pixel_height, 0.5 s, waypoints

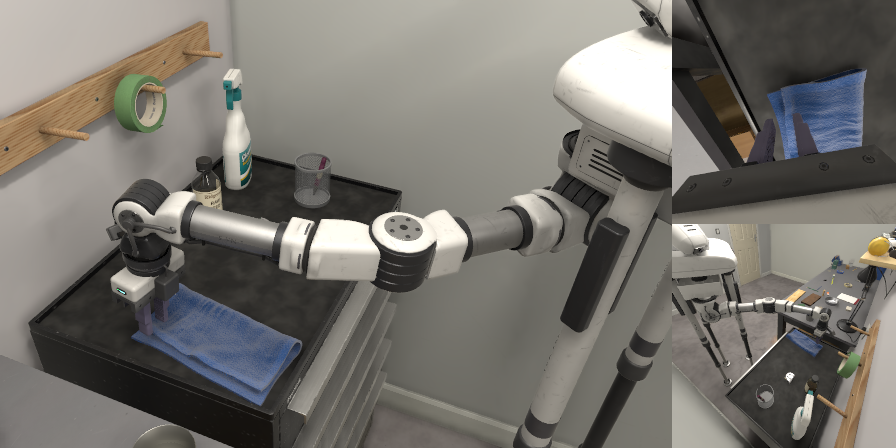R -264 705 697, -7 100 1, 48 2 88, 26. Camera 754, 3 58 81, 100 -5 0

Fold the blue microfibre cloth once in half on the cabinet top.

R195333063500497491510
